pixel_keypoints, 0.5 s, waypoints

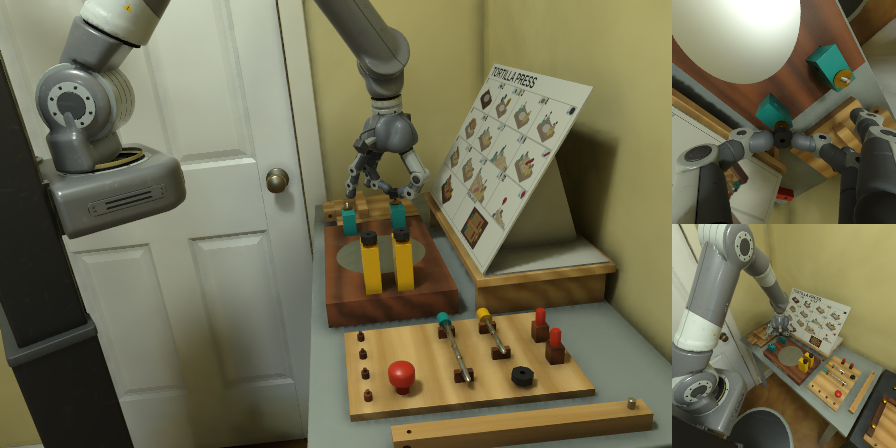R 121 -63 1078, 13 87 47, -73 -24 64, 20, tips 0 -25 158, 30 95 176, 0 19 160, -30 95 176. Base. Camera 461, -11 -93 -36

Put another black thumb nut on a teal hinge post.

R552376503563460507552456498t500505497i500500500m500490496r500501500 B500500500
